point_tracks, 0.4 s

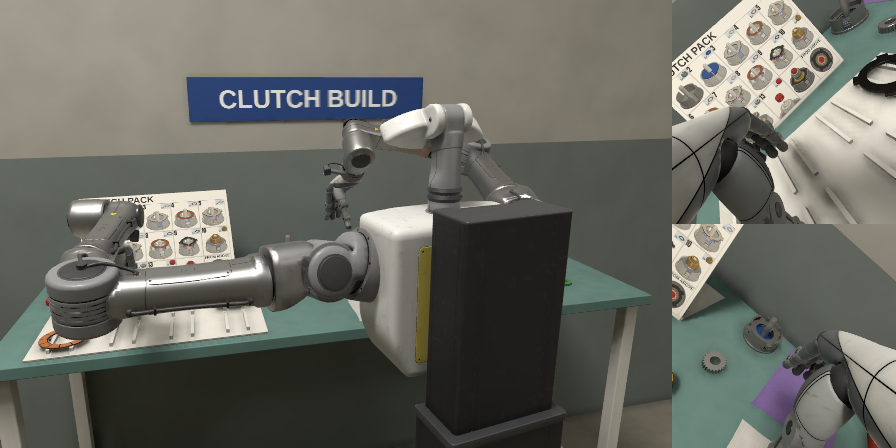R 4 -11 1463, 1 97 25, -37 -23 90, 104, tips 9 -10 133, 25 112 135, 7 113 135, -11 113 131. L -509 154 1247, 0 96 27, 9 27 -96, 82, tips 11 -1 134, 25 -100 136, 7 -100 135, -11 -101 131. Base. Camera 564, 0 -97 -25
0: (336.1, 177.0, 1.433)
1: (344.9, 224.1, 1.407)
2: (328.6, 214.5, 1.518)
3: (0.009, -0.010, 0.133)
4: (0.025, 0.112, 0.135)
5: (0.007, 0.113, 0.135)
6: (-0.011, 0.113, 0.131)
10: (117.7, 239.6, 1.215)
11: (116.9, 295.7, 1.198)
12: (129.5, 279.3, 1.296)
13: (0.011, -0.001, 0.134)
14: (0.025, -0.100, 0.136)
15: (0.007, -0.100, 0.135)
16: (-0.011, -0.101, 0.131)
base: (0.000, 0.000, 0.000)

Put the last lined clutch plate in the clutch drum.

0: (336.2, 176.7, 1.433)
1: (344.9, 223.8, 1.407)
2: (328.5, 214.1, 1.518)
10: (77.0, 249.9, 1.160)
11: (77.3, 308.7, 1.142)
12: (89.8, 291.2, 1.239)
15: (0.006, -0.100, 0.135)
16: (-0.011, -0.100, 0.131)
